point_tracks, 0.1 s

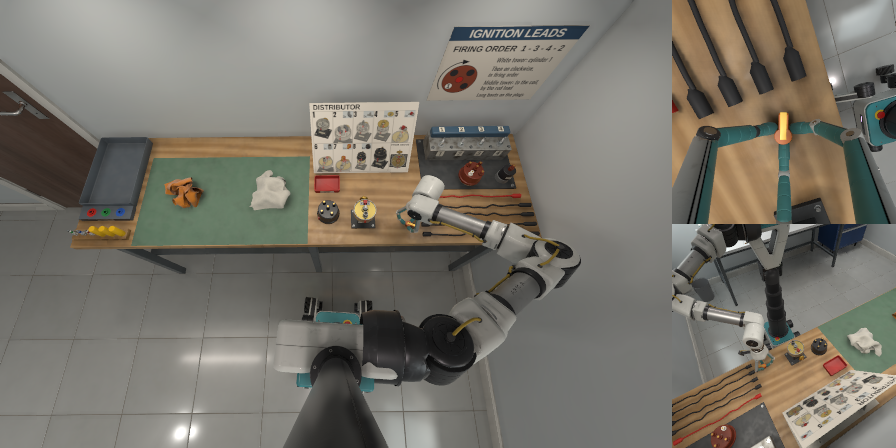R 296 -1 1183, 1 36 93, -78 59 -22, 17, tips 0 -16 198, 13 7 199, -12 7 199. Base. Camera 1922, -1 -36 -93
0: (414.3, 211.2, 1.071)
1: (410.2, 220.1, 1.187)
2: (403.7, 225.5, 1.179)
3: (0.000, -0.016, 0.198)
4: (0.013, 0.007, 0.199)
5: (-0.012, 0.007, 0.199)
base: (0.000, 0.000, 0.000)

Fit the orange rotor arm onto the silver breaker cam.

0: (414.9, 208.9, 1.053)
1: (409.5, 219.4, 1.168)
2: (405.4, 222.6, 1.163)
3: (0.000, -0.005, 0.194)
4: (-0.004, -0.002, 0.192)
5: (0.004, -0.003, 0.192)
